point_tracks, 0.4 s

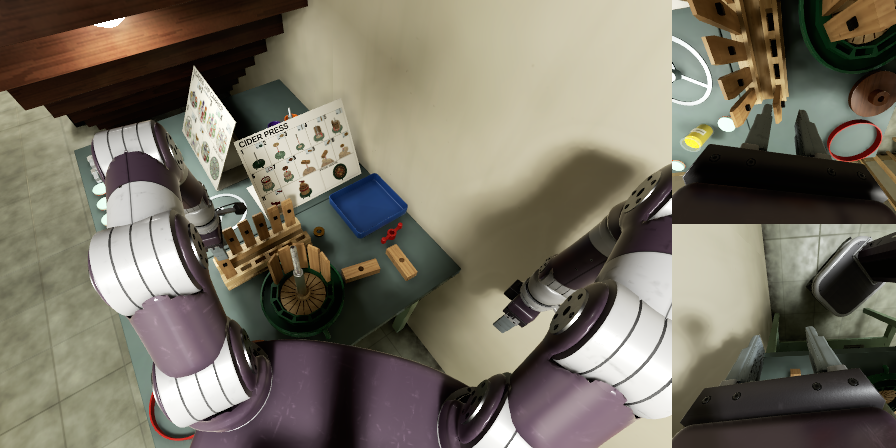R 411 220 767, 0 57 82, -76 53 -37, 60. L -312 69 881, 1 57 82, 29 78 -55, 34. Base. Camera 973, 0 -57 -82
0: (534.0, 296.4, 0.668)
1: (517.5, 305.2, 0.782)
2: (498.6, 326.6, 0.752)
10: (205.5, 223.3, 0.783)
11: (221.4, 256.8, 0.867)
12: (219.6, 240.4, 0.896)
base: (0.000, 0.000, 0.000)

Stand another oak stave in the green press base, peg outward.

0: (534.1, 296.4, 0.668)
1: (517.6, 305.3, 0.782)
2: (498.7, 326.6, 0.752)
10: (200.6, 224.7, 0.794)
11: (219.3, 256.4, 0.880)
12: (212.0, 242.2, 0.905)
